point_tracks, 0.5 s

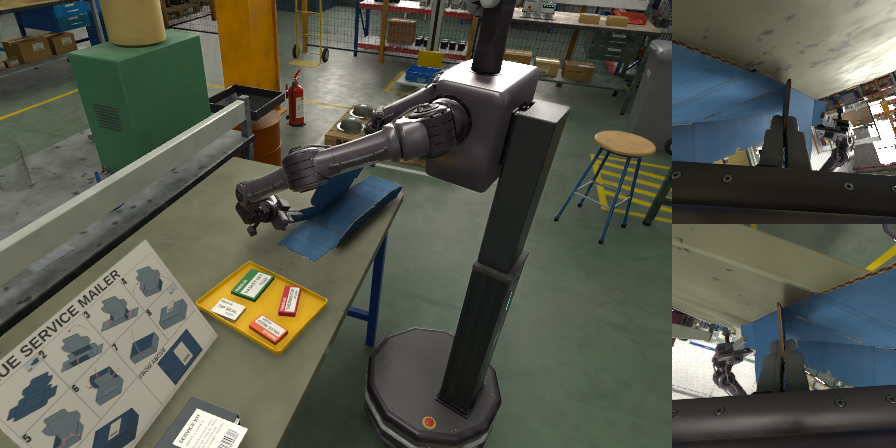R 77 -195 1716, -38 84 -40, 90 44 6, 2. L -127 -33 1477, 62 4 79, -49 -76 42, 2. Base. Camera 1742, 3 -82 -58
0: (365.8, 148.6, 1.763)
1: (352.3, 171.2, 1.715)
2: (357.4, 173.7, 1.717)
10: (270.3, 211.0, 1.383)
11: (295.2, 210.6, 1.481)
12: (298.2, 215.6, 1.472)
base: (0.000, 0.000, 0.000)

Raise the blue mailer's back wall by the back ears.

0: (372.9, 152.1, 1.758)
1: (353.4, 172.0, 1.721)
2: (357.3, 173.0, 1.708)
10: (276.5, 217.1, 1.370)
11: (295.1, 212.8, 1.480)
12: (300.1, 213.6, 1.471)
